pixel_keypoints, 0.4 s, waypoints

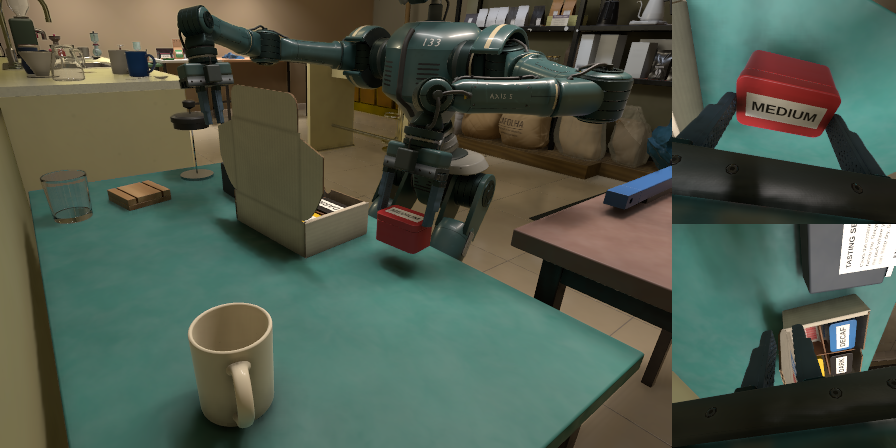R -284 -245 984, 12 96 26, 74 -26 62, 19. L 126 -22 777, -19 95 23, 70 30 -65, 93. Base. Camera 397, 2 -92 -40

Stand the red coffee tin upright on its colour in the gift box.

R368261500 L527319540535423543495405536 B500500500
